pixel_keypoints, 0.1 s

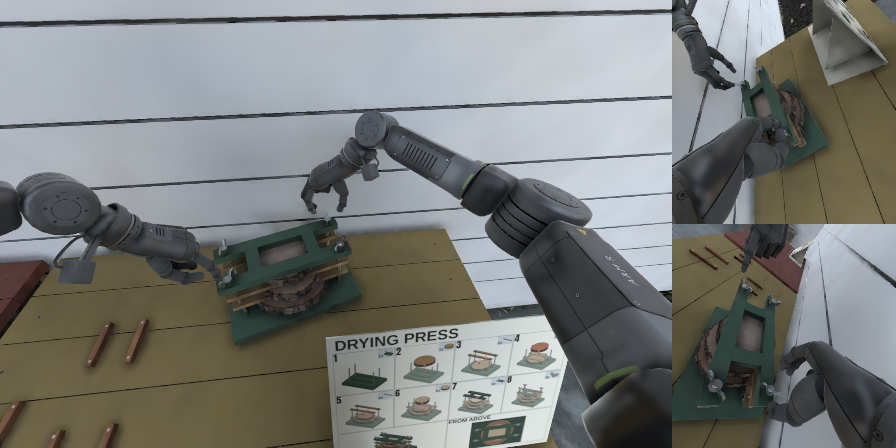R -23 -41 656, 0 68 73, -100 -2 1, 48, tips 15 15 124, 24 78 125, 6 79 125, -10 40 66, -22 39 60. L -292 108 502, -20 73 65, -87 18 -46, 0, tips 33 -78 94, 28 -109 121, 5 -40 64, -10 -37 59, -22 -37 55. Base. Camera 684, 0 -68 -73

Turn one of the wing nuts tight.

R488416508501476507478476507t500505500i500495500m500495500r500500500l500500500 L333517500t500500500i501501500m500500500r500500500l500500500 B500500500
